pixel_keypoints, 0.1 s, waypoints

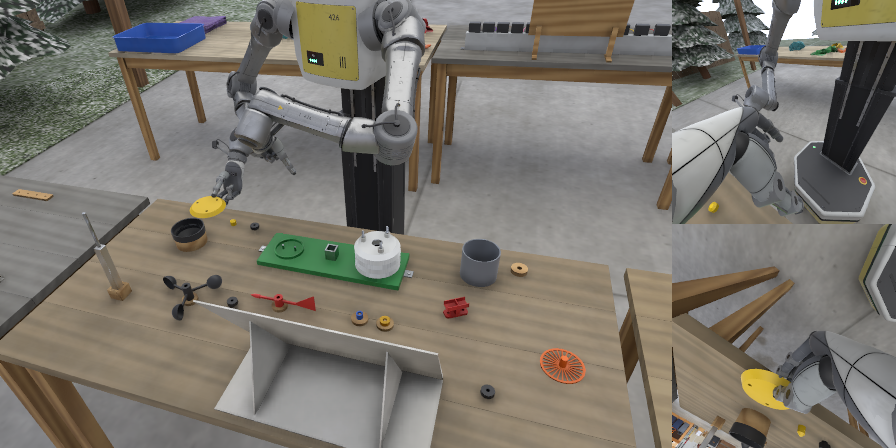R -395 -88 1584, -32 58 -75, 7 80 59, 0, tips 17 41 133, 26 56 135, 6 56 134, -11 44 64. L -145 -180 1402, 48 56 67, 48 48 -74, 59, tips 10 1 134, 16 -102 136, 7 -47 80, -11 -43 71. Base. Camera 847, -7 -80 -59

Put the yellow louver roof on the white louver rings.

R396427496378451496379458496t501518493i497490496m500494496r500500499 L426364500455415498443398502t500501500i500500500m500500500r500500500 B500500500
